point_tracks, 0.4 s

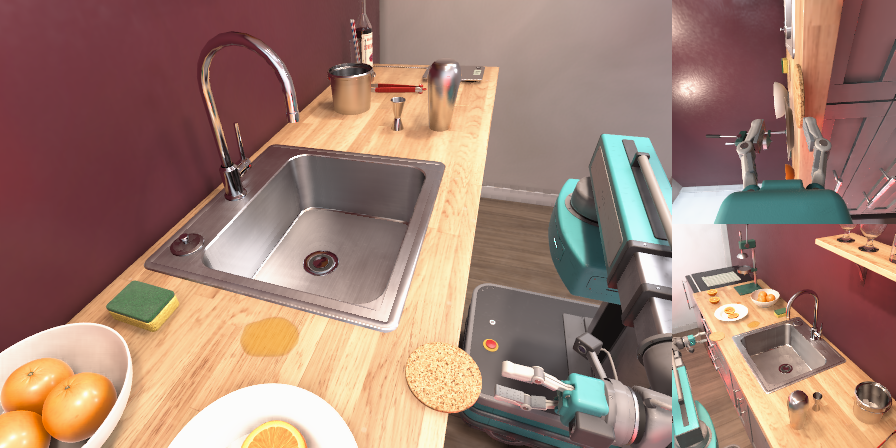R 213 198 467, -93 -15 34, 9 79 61, 42. Camera 1396, -8 -78 -62
0: (618.7, 412.3, 0.427)
1: (509.8, 367.5, 0.449)
2: (500.6, 393.9, 0.486)

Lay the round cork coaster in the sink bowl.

0: (610.8, 421.9, 0.442)
1: (506.6, 377.4, 0.462)
2: (497.0, 402.0, 0.500)
